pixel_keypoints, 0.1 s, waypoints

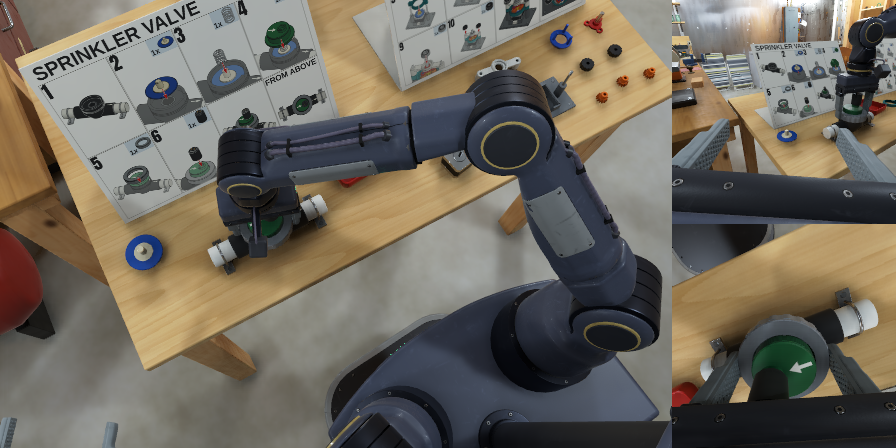R -113 -3 925, 0 32 95, -98 19 -7, 85. L -336 251 700, 4 -92 39, 99 8 9, 110. Base. Camera 936, 0 -33 -94

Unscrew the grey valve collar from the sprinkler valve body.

R420455500456477504403516495 L202909499280809500170802499 B500500500
